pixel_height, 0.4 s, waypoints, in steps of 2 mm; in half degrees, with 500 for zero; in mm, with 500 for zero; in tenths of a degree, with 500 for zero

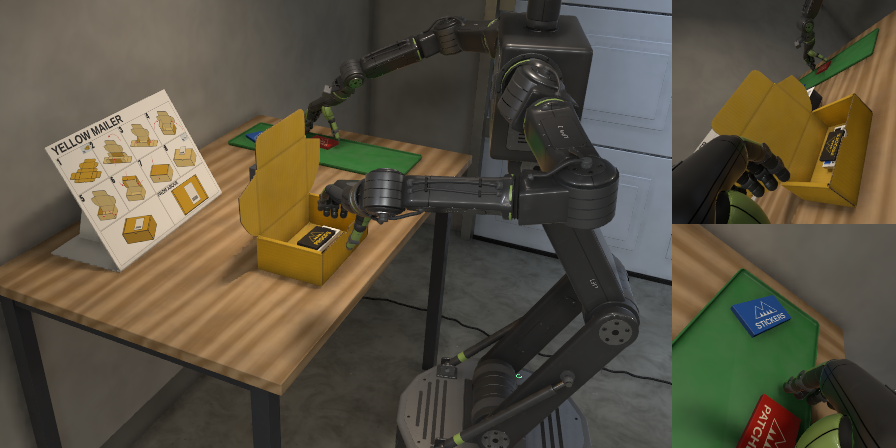R -36 812 2053, 2 100 0, -82 2 57, 96, tips 15 -11 123, 21 102 125, 4 104 126, -12 105 122, -27 102 103. L 26 647 1170, -24 93 28, 23 34 -91, 60, tips 15 -9 125, 21 -84 125, 4 -84 125, -13 -85 122, -27 -87 109. Base. Camera 1655, 1 48 88, 100 -1 0

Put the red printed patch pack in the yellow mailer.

R320140408500500501500t500500500i500504499m500500500r500500500l500501500 L345226504500500500501t500500500i500499501m500500500r500500500l500500500 B500500500
